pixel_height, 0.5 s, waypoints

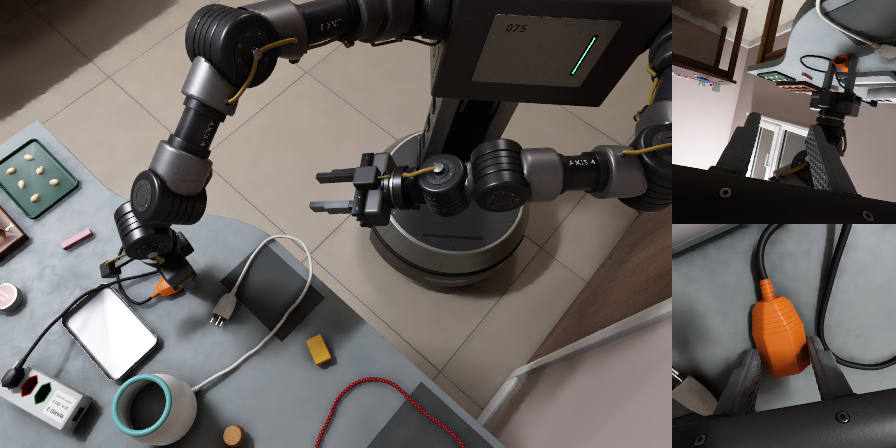R -290 905 310, -1 100 -1, -65 0 76, 44. L -21 738 398, -90 41 17, -18 0 -98, 44. Camera 925, 0 91 42, 100 -1 0

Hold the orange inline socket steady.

R185262059503502485490 L321192186
